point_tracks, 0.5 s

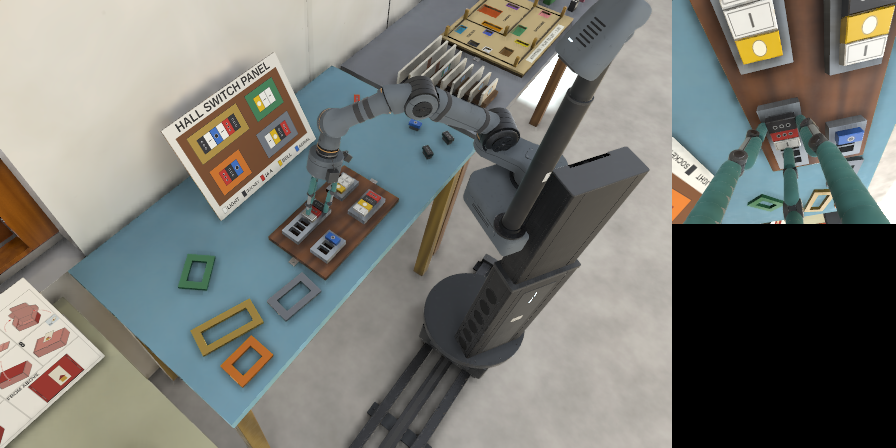R -64 -56 1512, -19 74 65, 97 23 3, 51. Base. Camera 2219, 1 -57 -82
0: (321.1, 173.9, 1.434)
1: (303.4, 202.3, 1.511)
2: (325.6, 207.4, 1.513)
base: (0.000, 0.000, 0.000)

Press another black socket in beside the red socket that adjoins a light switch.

0: (321.1, 180.5, 1.459)
1: (305.1, 208.7, 1.535)
2: (323.7, 213.0, 1.537)
